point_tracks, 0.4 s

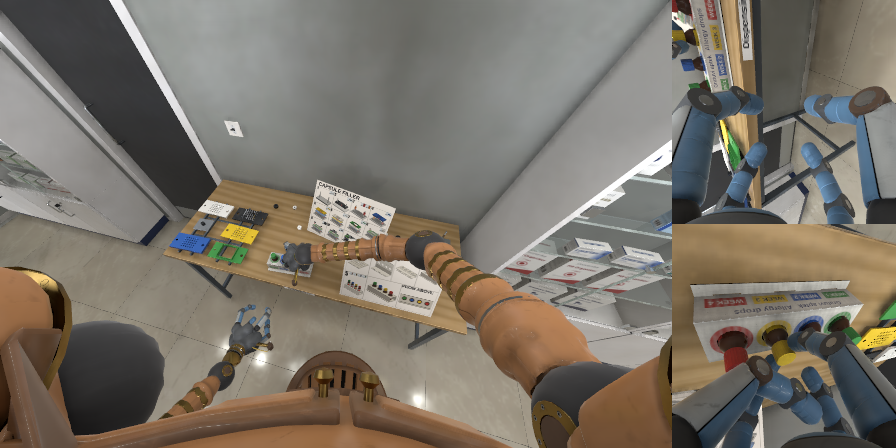R -202 168 1084, -33 20 92, -56 -83 -2, 0, tips 0 34 122, 20 0 181, 0 45 179, -19 0 180. L -339 407 997, 13 -31 94, 64 75 16, 70, tips 0 45 179, 45 0 178, 0 -45 179, -44 0 179. Base. Head 4 54. Camera 1857, 0 -59 -81
0: (297.5, 256.1, 0.973)
1: (294.3, 259.5, 1.084)
2: (292.0, 256.1, 1.083)
3: (0.000, 0.034, 0.122)
4: (0.020, 0.000, 0.181)
5: (0.000, 0.045, 0.179)
6: (-0.019, 0.000, 0.180)
10: (245.2, 335.7, 0.884)
11: (265.8, 321.4, 1.004)
12: (251.8, 307.6, 0.989)
13: (0.000, 0.045, 0.179)
14: (0.045, 0.000, 0.178)
15: (0.000, -0.045, 0.179)
16: (-0.044, 0.000, 0.179)
base: (0.000, 0.000, 0.000)
head: (0.076, 0.935)

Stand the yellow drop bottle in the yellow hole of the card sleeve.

0: (297.9, 256.3, 0.972)
1: (294.7, 259.7, 1.083)
2: (292.3, 256.2, 1.083)
4: (0.008, 0.000, 0.175)
6: (-0.008, 0.000, 0.175)
10: (245.3, 335.8, 0.883)
11: (265.8, 321.4, 1.004)
12: (251.8, 307.6, 0.989)
16: (-0.045, 0.000, 0.179)
head: (0.075, 0.935)
